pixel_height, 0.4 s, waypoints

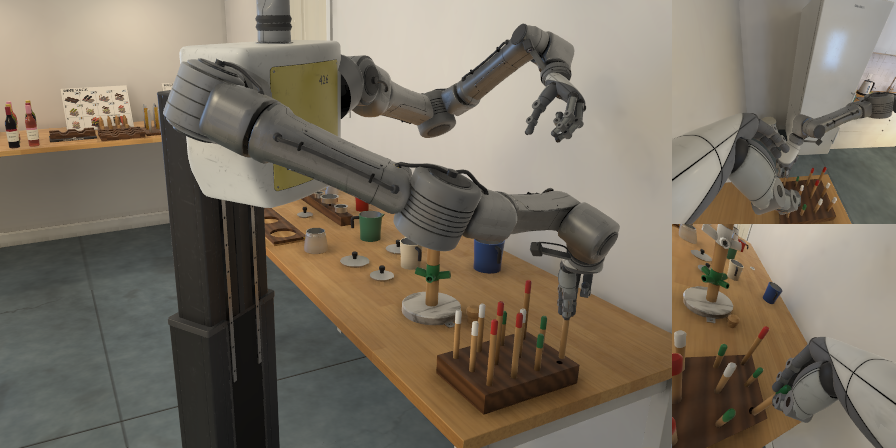R 457 567 1101, 0 100 -1, 33 1 94, 2, tips 17 40 134, 25 58 136, 7 60 135, -11 43 67. L 441 241 1298, -53 77 -36, -56 0 83, 56, tips 13 -15 134, 25 -87 135, 7 -87 136, -11 -44 71. Base. Camera 731, 0 33 95, 100 1 0

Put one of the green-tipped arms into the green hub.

R571273244498487491498t501512496i498493498m500493497r500501495 L543129490500500500501t500501500i500500500m500500500r500500500 B500500499
